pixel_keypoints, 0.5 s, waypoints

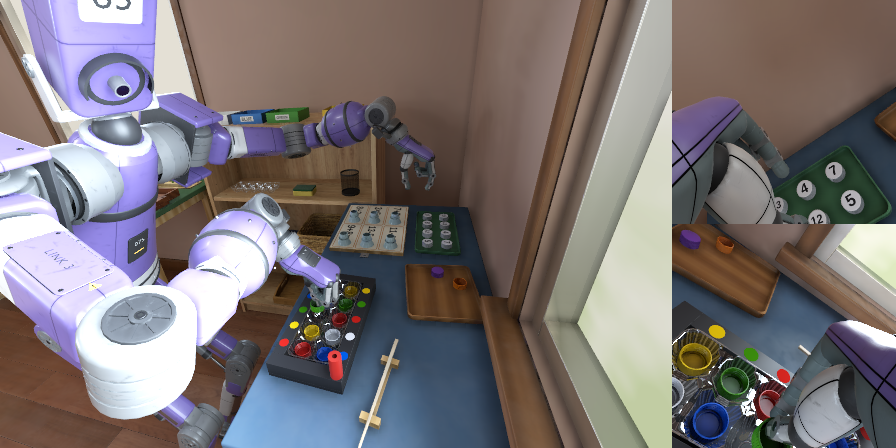R -24 162 615, 8 88 46, 95 8 -31, 0, tips 15 38 125, 17 51 125, 6 44 67, -10 42 58. L 228 -108 835, 8 89 46, -96 -5 26, 23, tips 15 -21 124, 15 -73 126, 6 -43 74, -10 -40 66. Base. Camera 492, -8 -88 -46

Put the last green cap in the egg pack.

R483554511484622512493625512t500507498i501495499m500500500r500500500 L582376500572441500588441500t500500500i500500500m500500500r500500499 B500500500
